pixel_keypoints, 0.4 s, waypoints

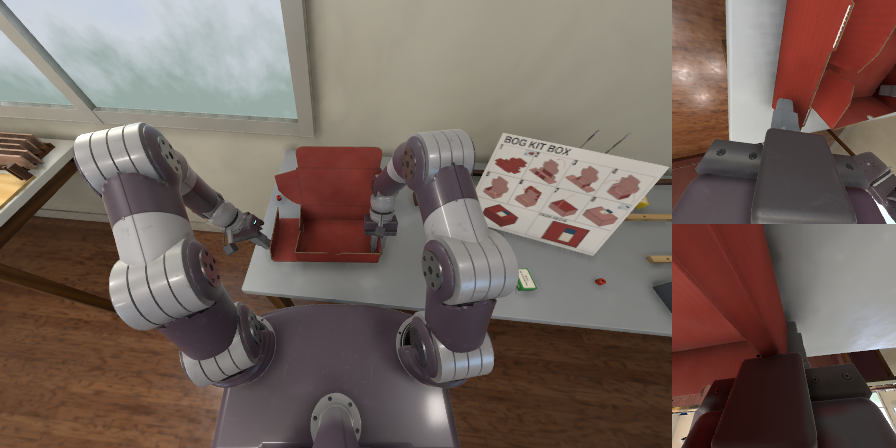R 133 83 765, 0 83 56, 100 1 -1, 12. L -218 63 742, 44 51 74, 90 -23 -38, 0. Base. Head 0 57. Camera 714, 0 -55 -84

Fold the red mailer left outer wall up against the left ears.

R543494513536540509543541509 L405507536435533531430535531 B500500500
